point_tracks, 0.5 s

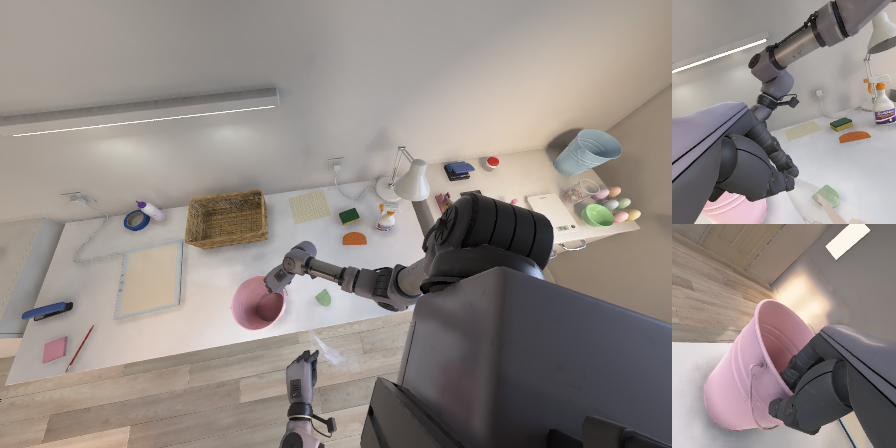R -223 250 884, -28 41 87, -67 57 -48, 1, tips 16 37 124, 21 53 126, 5 53 125, -11 54 122, -31 61 109. L -65 411 707, 23 -9 97, 32 95 1, 0, tips 11 -42 125, 20 -48 125, 5 -45 63, -12 -43 55, -28 -40 51. Base. Camera 1819, 0 -42 -91
0: (280.3, 280.7, 0.779)
1: (280.4, 284.4, 0.889)
2: (276.3, 288.1, 0.879)
3: (0.016, 0.037, 0.124)
4: (0.021, 0.053, 0.126)
5: (0.005, 0.053, 0.125)
6: (-0.011, 0.054, 0.122)
7: (-0.031, 0.061, 0.109)
10: (299.5, 383.0, 0.590)
11: (315.3, 356.4, 0.707)
12: (313.2, 350.4, 0.707)
13: (0.011, -0.042, 0.125)
14: (0.020, -0.048, 0.125)
15: (0.005, -0.045, 0.063)
16: (-0.012, -0.043, 0.055)
17: (-0.028, -0.040, 0.051)
base: (0.000, 0.000, 0.000)

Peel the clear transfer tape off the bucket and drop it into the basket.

0: (280.9, 278.9, 0.753)
1: (282.4, 281.7, 0.866)
2: (275.2, 288.2, 0.849)
3: (0.016, 0.028, 0.123)
4: (0.022, 0.064, 0.125)
5: (0.005, 0.063, 0.125)
6: (-0.012, 0.064, 0.122)
7: (-0.033, 0.070, 0.109)
10: (283.2, 389.7, 0.527)
11: (301.5, 358.1, 0.645)
12: (298.6, 351.8, 0.644)
13: (0.016, -0.053, 0.122)
14: (0.020, -0.039, 0.121)
16: (-0.012, -0.043, 0.056)
17: (-0.027, -0.040, 0.051)
